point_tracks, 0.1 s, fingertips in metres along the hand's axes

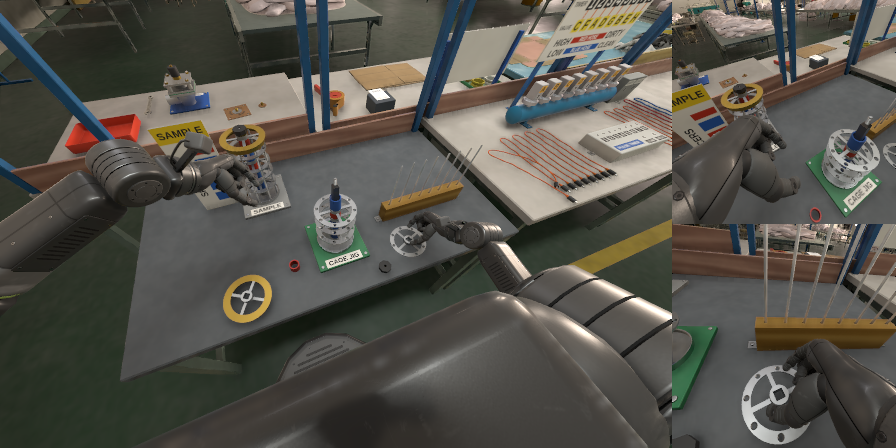R 256 32 755, -50 48 72, 5 -82 57, 35, tips 15 12 125, 15 82 126, 6 43 74, -10 40 66, -22 39 59. L -189 -73 510, 49 44 75, 13 81 -57, 29, tips 15 -17 125, 15 -77 126, 6 -44 74, -10 -40 66, -21 -39 60. Base. Head -21 54. Camera 685, 0 -57 -82
0: (441.1, 214.4, 0.669)
1: (412.3, 239.4, 0.739)
2: (409.9, 225.6, 0.771)
3 thumb: (0.015, 0.012, 0.125)
4 index: (0.015, 0.082, 0.126)
5 middle: (0.006, 0.043, 0.074)
6 ring: (-0.010, 0.040, 0.066)
7 little: (-0.022, 0.039, 0.059)
10: (202.9, 155.6, 0.421)
11: (251.3, 198.8, 0.497)
12: (253.0, 183.2, 0.524)
13 thumb: (0.015, -0.017, 0.125)
14 index: (0.015, -0.077, 0.126)
15 middle: (0.006, -0.044, 0.074)
16 ring: (-0.010, -0.040, 0.066)
17 little: (-0.021, -0.039, 0.060)
base: (0.000, 0.000, 0.000)
head: (-0.367, 0.949)

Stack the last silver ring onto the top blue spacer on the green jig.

0: (440.9, 215.0, 0.671)
1: (412.2, 239.8, 0.742)
2: (409.8, 226.2, 0.773)
3 thumb: (0.015, 0.015, 0.125)
4 index: (0.015, 0.079, 0.126)
7 little: (-0.021, 0.039, 0.059)
10: (202.9, 155.5, 0.420)
11: (251.3, 198.8, 0.496)
12: (253.0, 183.2, 0.524)
